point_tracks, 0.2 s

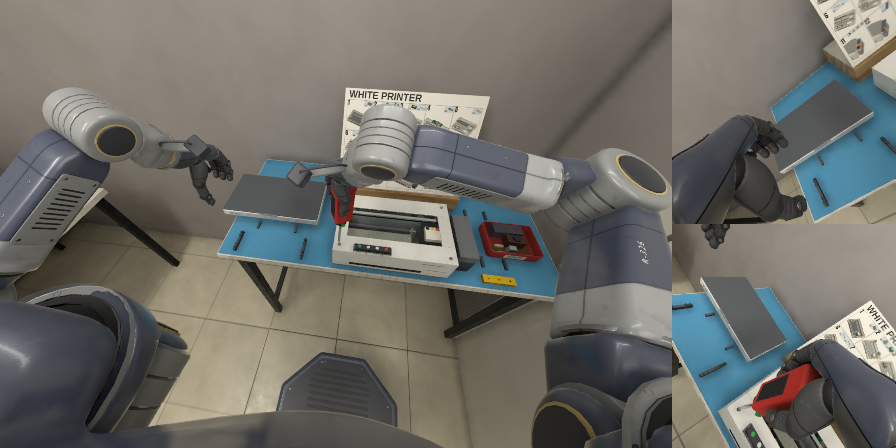R 6 -47 491, 1 61 79, -33 -75 58, 36, tips 15 20 125, 21 71 126, 4 71 126, -13 70 122, -28 65 109. L -267 -84 512, 0 60 80, -15 79 -60, 65, tips 15 -7 124, 21 -86 126, 3 -87 125, -12 -87 122, -27 -88 109. Base. Camera 1431, 0 -60 -80
0: (338.0, 154.9, 0.395)
1: (342.4, 210.6, 0.474)
2: (333.7, 192.9, 0.507)
3: (0.015, 0.020, 0.125)
4: (0.021, 0.071, 0.126)
5: (0.004, 0.071, 0.126)
6: (-0.013, 0.070, 0.122)
7: (-0.028, 0.065, 0.109)
10: (191.3, 138.5, 0.416)
11: (209.0, 199.5, 0.486)
12: (226.2, 173.9, 0.537)
13: (0.015, -0.007, 0.124)
14: (0.021, -0.086, 0.126)
15: (0.003, -0.087, 0.125)
16: (-0.012, -0.087, 0.122)
17: (-0.027, -0.088, 0.109)
base: (0.000, 0.000, 0.000)

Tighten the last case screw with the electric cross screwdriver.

0: (338.3, 155.1, 0.396)
1: (341.4, 208.2, 0.479)
2: (335.0, 195.2, 0.503)
3: (0.015, 0.051, 0.116)
4: (0.020, 0.053, 0.121)
5: (0.004, 0.061, 0.122)
6: (-0.012, 0.067, 0.121)
10: (191.3, 138.5, 0.416)
11: (208.9, 199.5, 0.486)
12: (226.1, 173.8, 0.537)
15: (0.004, -0.088, 0.125)
16: (-0.012, -0.086, 0.122)
17: (-0.028, -0.089, 0.109)
